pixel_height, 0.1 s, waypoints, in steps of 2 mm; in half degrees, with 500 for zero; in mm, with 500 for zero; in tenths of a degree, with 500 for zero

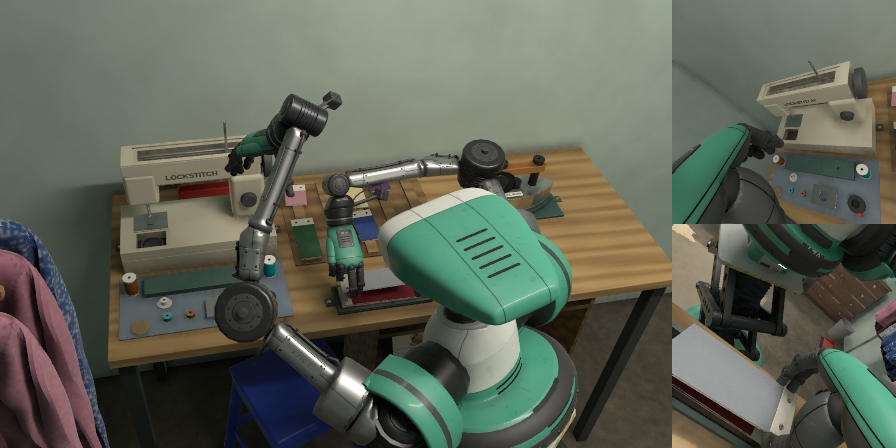R 75 1141 1068, 0 100 -2, 24 -2 -97, 51, tips 14 14 124, 24 79 125, 7 79 125, -10 43 56, -22 42 51. L -100 830 1040, 0 100 0, 78 0 -63, 96, tips 15 12 123, 21 -106 124, 4 -106 125, -13 -107 122, -28 -104 102. Base. Camera 1986, 3 67 74, 100 -4 0

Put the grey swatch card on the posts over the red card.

R348289409500500500485t502524496i499487498m500489498r500499500l500500500 L265177578500500500500 B500500500
